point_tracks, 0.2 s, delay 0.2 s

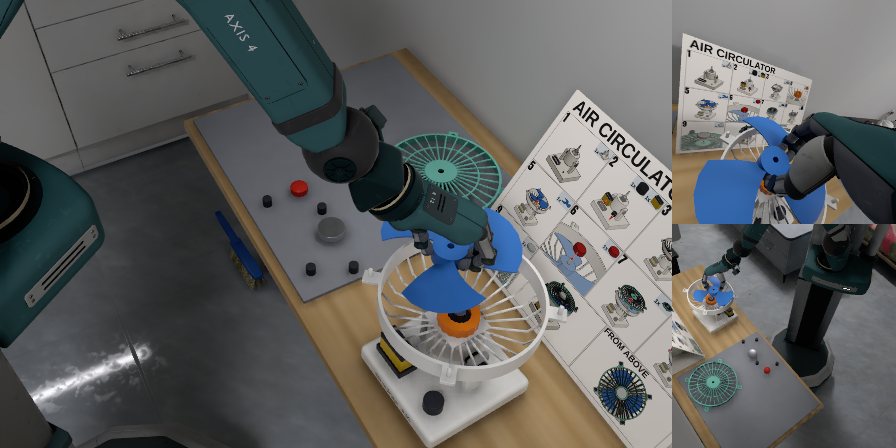R 136 33 887, 9 49 87, 96 19 -21, 33, tips 15 21 124, 21 73 125, 4 67 125. Base. Camera 926, -1 -66 -75
0: (453.2, 198.3, 0.783)
1: (426.7, 246.1, 0.892)
2: (470.9, 254.9, 0.881)
3: (0.015, 0.021, 0.124)
4: (0.021, 0.073, 0.125)
5: (0.004, 0.067, 0.125)
base: (0.000, 0.000, 0.000)

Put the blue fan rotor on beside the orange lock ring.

0: (469.8, 228.2, 0.771)
1: (448.4, 274.0, 0.879)
2: (480.5, 282.0, 0.869)
3: (0.015, 0.035, 0.121)
4: (0.020, 0.061, 0.123)
5: (0.004, 0.065, 0.125)
